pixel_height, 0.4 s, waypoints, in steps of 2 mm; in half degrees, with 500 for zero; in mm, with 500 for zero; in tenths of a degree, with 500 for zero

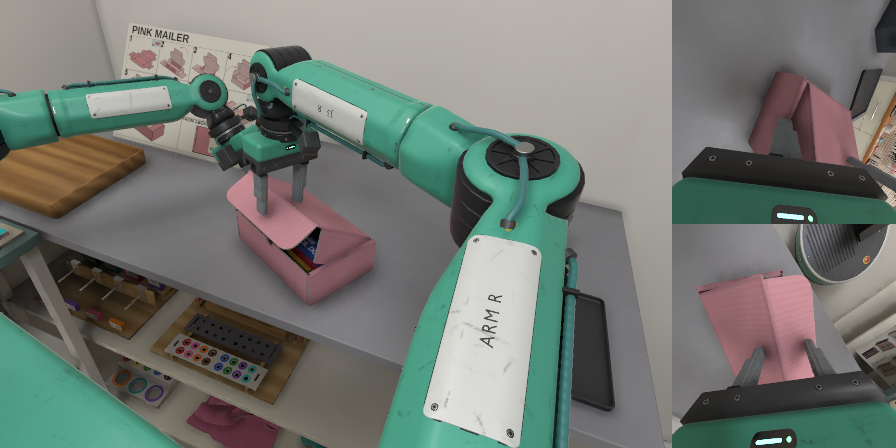R -75 419 602, -4 100 -5, -76 -6 -64, 60. L -120 490 738, 53 80 -29, 67 -60 -43, 0. Base. Camera 1423, 3 61 79, 100 -4 0

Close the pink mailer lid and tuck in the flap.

R280205496524500472485 L265193462501500502501 B500500500
